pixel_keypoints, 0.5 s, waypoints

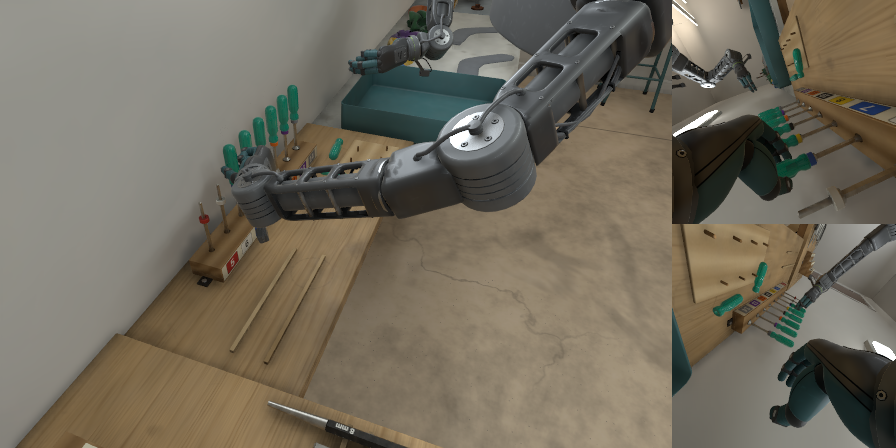R 57 -441 1222, -91 -13 40, -40 59 -70, 37, tips 15 21 125, 23 73 125, 6 73 125, -10 41 66. L -207 -113 906, -77 -15 62, -59 54 -61, 19, tips 10 -30 123, 23 -64 125, 5 -63 125, -10 -43 56. Base. Camera 667, 0 -76 -65

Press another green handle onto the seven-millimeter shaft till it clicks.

R563257500524254498517263503t500500500i500500500m500500500r500500500 L442436513398435519407427509t510461482i498519493m501519491r500500500 B500500500
